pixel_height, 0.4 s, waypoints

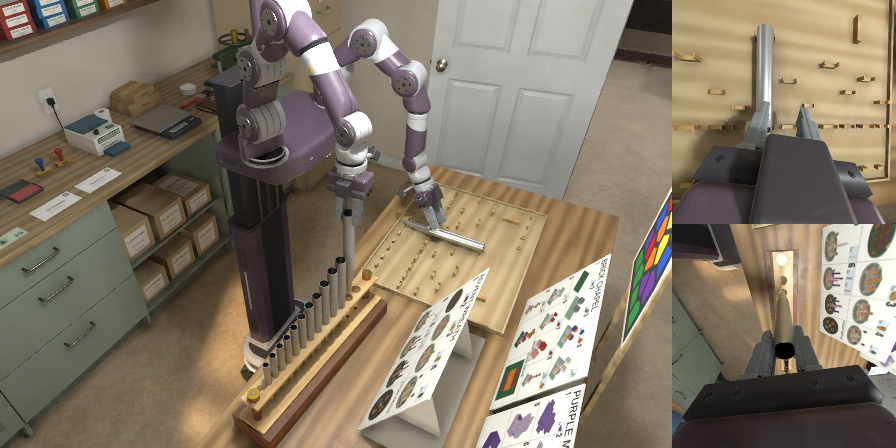R 29 731 917, -2 100 -6, 89 -1 -46, 28. L 340 1049 1286, 39 83 -38, -61 -8 -79, 40. Base. Camera 1147, 0 63 77, 100 0 0

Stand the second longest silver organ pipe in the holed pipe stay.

R348216416500499500483 L443223079516484509500 B500500500
